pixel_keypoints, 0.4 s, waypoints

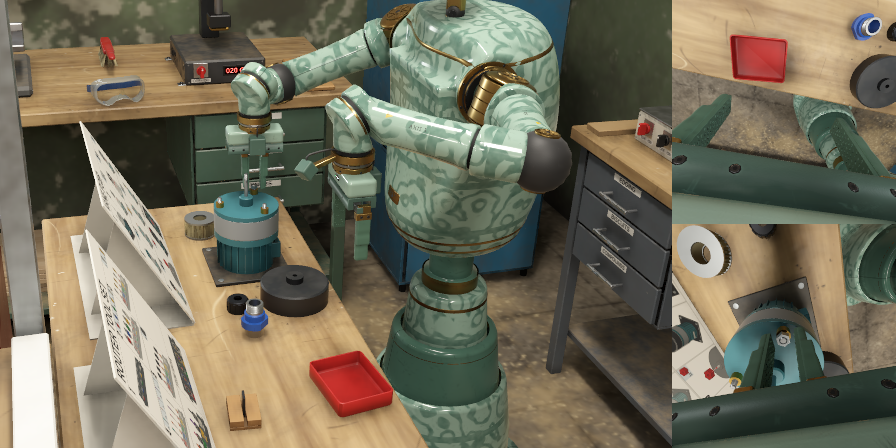R -169 -86 1984, -4 90 44, 97 -7 23, 23. L 22 19 1570, -3 90 44, -29 -43 85, 110. Base. Camera 979, 4 -89 -45

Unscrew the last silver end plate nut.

R418355500409434506427440494 L515415500 B500500500
